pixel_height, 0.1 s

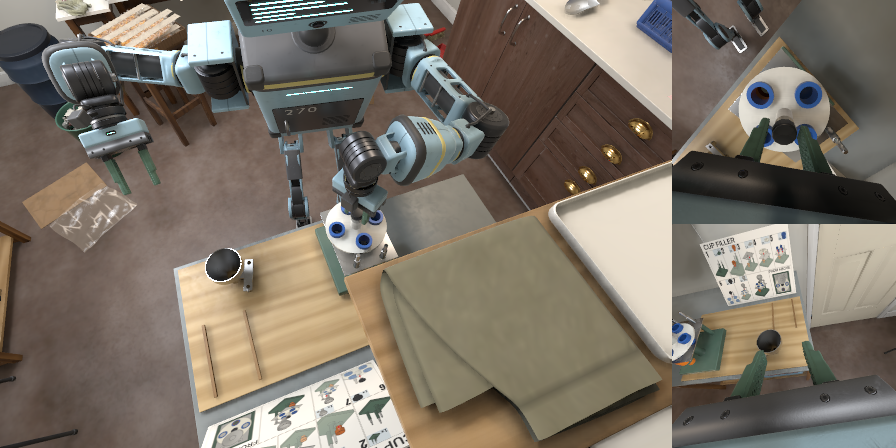R -413 563 389, 30 66 -68, -91 0 -41, 50. L 47 677 381, 0 100 0, 79 0 -62, 40. Base. Camera 900, 0 89 46, 100 0 0

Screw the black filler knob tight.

R139183337 L356213223500485500502 B500500500
